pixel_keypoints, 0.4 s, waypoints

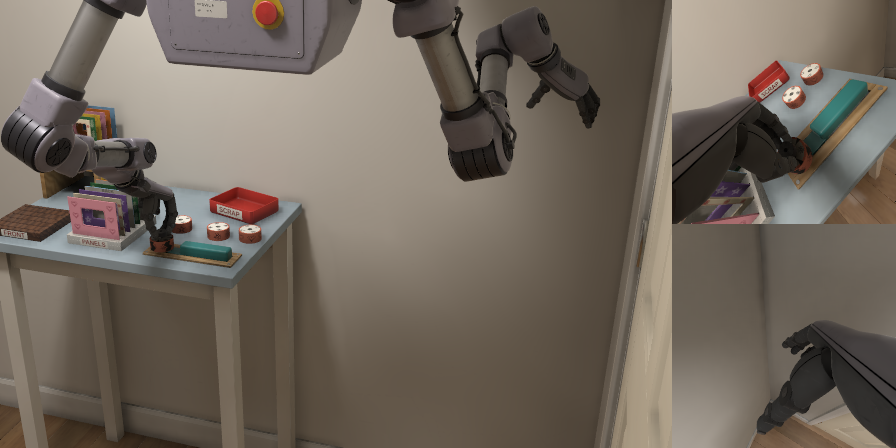R 460 -238 1735, -2 61 80, 98 17 -11, 96, tips 15 -12 123, 26 105 124, 5 106 125, -16 106 122, -40 102 103. L -388 14 1867, 0 92 39, -56 32 -76, 19, tips 15 -31 124, 22 -65 126, 5 -64 125, -12 -43 55, -28 -40 51. Base. Camera 816, 1 -92 -40

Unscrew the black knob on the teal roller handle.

R735260500 L321432500325511503326505498t503484495i499508497m500507498r500500500l500500500 B500500500
